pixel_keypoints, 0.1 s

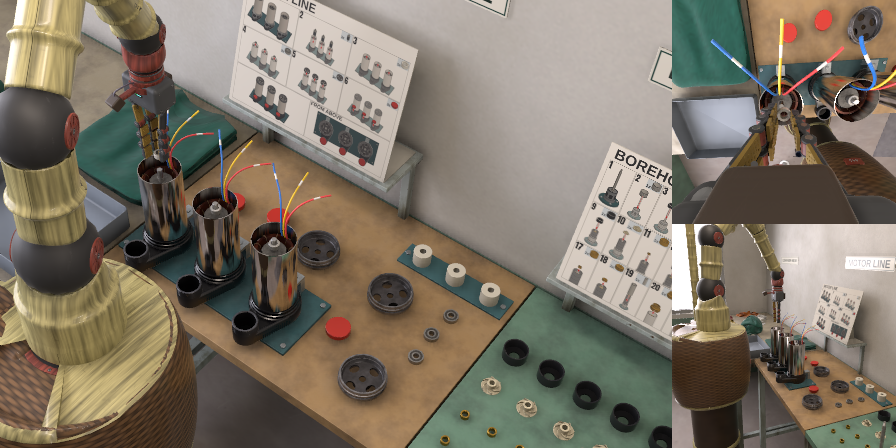R -351 -149 1896, -3 68 73, 79 47 -40, 21. Base. Camera 1594, 4 -68 -73

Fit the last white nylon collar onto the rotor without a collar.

R314322507315386506327398508 B500500500
